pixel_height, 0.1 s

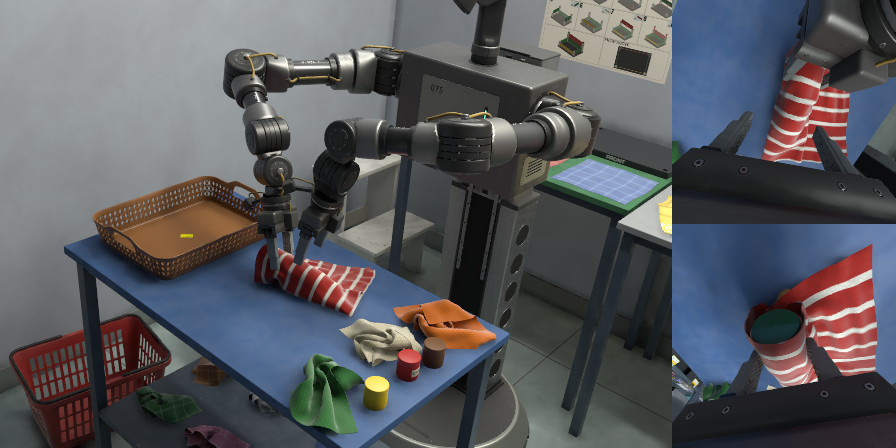R -64 892 1498, 15 93 -32, 43 23 87, 59. L -3 824 1439, -22 97 10, 44 0 90, 84. Base. Camera 947, 3 47 88, 100 -7 0

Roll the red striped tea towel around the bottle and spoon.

R281260055502500500490 L309249123 B500500500
